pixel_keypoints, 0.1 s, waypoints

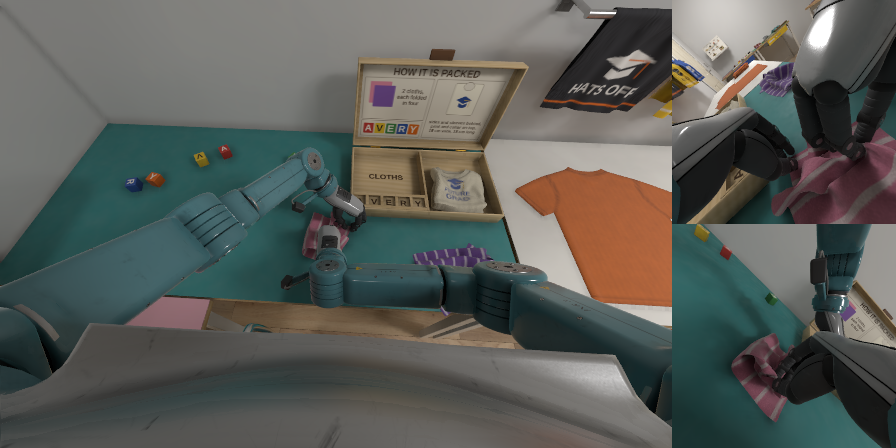R -21 64 667, 1 31 95, 6 -95 31, 0, tips 16 43 122, 21 56 124, 5 57 124. L 36 6 715, 4 59 81, -98 -13 14, 6, tips 15 -37 124, 21 -57 126, 4 -58 125. Base. Head 3 60. Camera 1419, 0 -50 -87

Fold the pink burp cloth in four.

R489521495491543496491532496t501508497i499493498m500497499 L511460503506502503517504502t498502500i500500500m500500500 B500500500
